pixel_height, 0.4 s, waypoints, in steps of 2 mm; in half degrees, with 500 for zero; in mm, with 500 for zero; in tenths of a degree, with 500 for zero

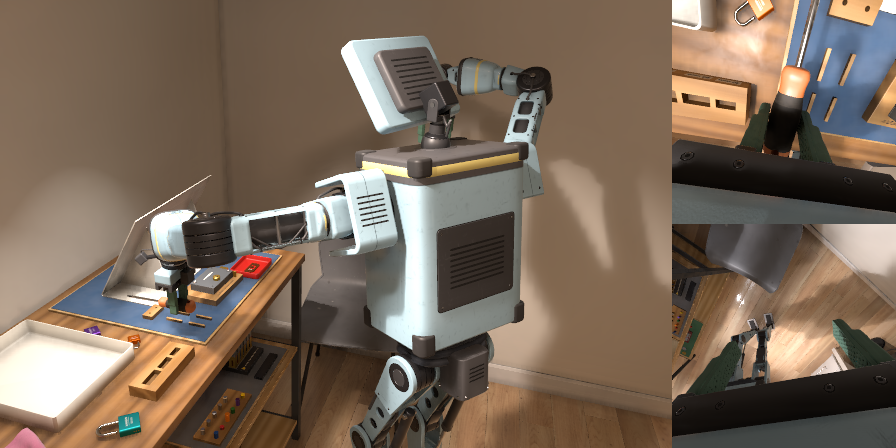R 352 469 1824, 0 100 0, 86 0 52, 110. L -382 775 1208, 0 100 1, 31 -1 95, 33. Base. Camera 1728, 1 40 92, 100 -3 0

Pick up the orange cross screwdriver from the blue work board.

R433136630 L178305477500500500467 B489475508
